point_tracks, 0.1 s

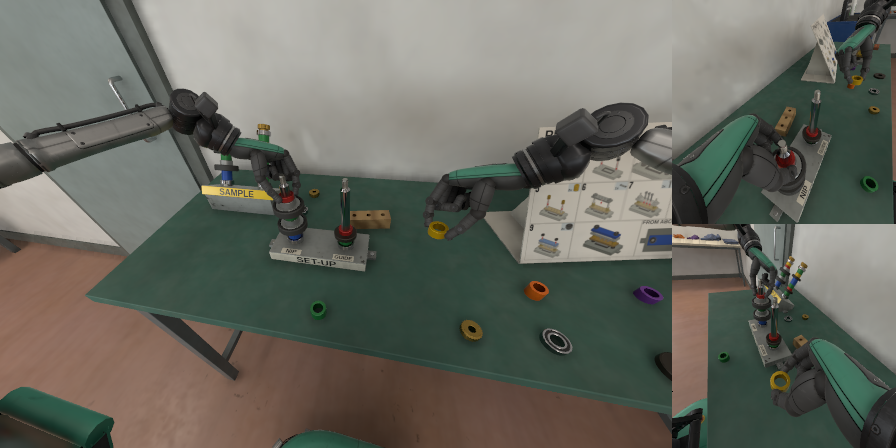R 183 4 394, -37 85 37, -60 -52 60, 15, tips 15 26 124, 15 67 125, 6 46 63, -10 43 56, -22 42 51. L -107 -66 483, 35 89 28, -78 44 -44, 15, tips 15 -26 124, 15 -67 124, 7 -45 63, -11 -43 56, -22 -42 51. Base. Head 13 33. Camera 446, -4 -74 -67
0: (480.3, 160.2, 0.350)
1: (448.0, 230.8, 0.384)
2: (430.5, 220.4, 0.405)
3: (0.015, 0.026, 0.124)
4: (0.015, 0.067, 0.125)
5: (0.006, 0.046, 0.063)
6: (-0.010, 0.043, 0.056)
7: (-0.022, 0.042, 0.051)
10: (261.0, 136.6, 0.449)
11: (278.3, 195.6, 0.475)
12: (292.4, 189.4, 0.491)
13: (0.015, -0.026, 0.124)
14: (0.015, -0.067, 0.124)
15: (0.007, -0.045, 0.063)
16: (-0.011, -0.043, 0.056)
17: (-0.022, -0.042, 0.051)
base: (0.000, 0.000, 0.000)
head: (0.231, 0.578)

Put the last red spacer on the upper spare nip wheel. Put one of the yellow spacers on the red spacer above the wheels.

0: (468.5, 152.1, 0.345)
1: (431.3, 221.4, 0.384)
2: (421.8, 215.3, 0.397)
3: (0.016, 0.042, 0.120)
4: (0.017, 0.051, 0.121)
5: (0.006, 0.045, 0.063)
7: (-0.022, 0.042, 0.050)
10: (260.6, 136.8, 0.451)
11: (280.7, 194.2, 0.481)
12: (288.9, 190.7, 0.490)
13: (0.015, -0.030, 0.123)
14: (0.016, -0.063, 0.123)
15: (0.007, -0.044, 0.063)
16: (-0.011, -0.043, 0.055)
17: (-0.022, -0.041, 0.051)
